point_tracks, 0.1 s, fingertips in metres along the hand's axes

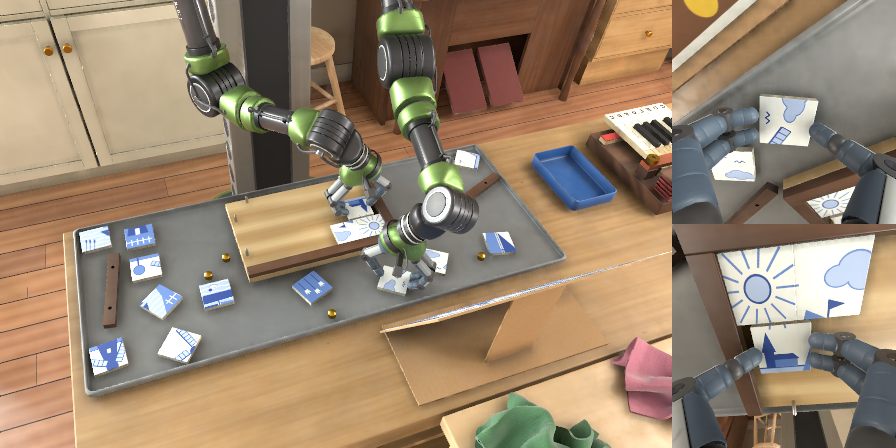R 47 -35 1276, -4 68 73, -94 22 -26, 45, tips 0 -30 129, 12 32 131, -12 32 131. L 122 111 1166, -3 68 73, -96 -23 17, 50, tips 0 34 132, 12 -33 132, -12 -33 133. Base. Camera 1704, 4 -68 -73
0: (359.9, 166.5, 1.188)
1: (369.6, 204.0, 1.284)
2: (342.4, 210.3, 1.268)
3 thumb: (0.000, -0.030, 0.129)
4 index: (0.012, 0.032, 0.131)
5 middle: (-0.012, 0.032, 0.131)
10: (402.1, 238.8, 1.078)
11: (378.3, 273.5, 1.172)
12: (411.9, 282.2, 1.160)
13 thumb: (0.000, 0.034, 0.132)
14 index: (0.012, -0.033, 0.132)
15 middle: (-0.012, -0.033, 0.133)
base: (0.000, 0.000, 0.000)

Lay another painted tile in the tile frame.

0: (359.8, 167.9, 1.189)
1: (366.7, 206.4, 1.283)
2: (345.7, 211.2, 1.270)
3 thumb: (0.000, -0.020, 0.124)
4 index: (0.012, 0.023, 0.128)
5 middle: (-0.012, 0.025, 0.128)
10: (401.9, 240.8, 1.082)
11: (378.7, 275.5, 1.175)
12: (411.3, 283.9, 1.163)
13 thumb: (0.000, 0.032, 0.131)
14 index: (0.012, -0.031, 0.131)
15 middle: (-0.012, -0.031, 0.131)
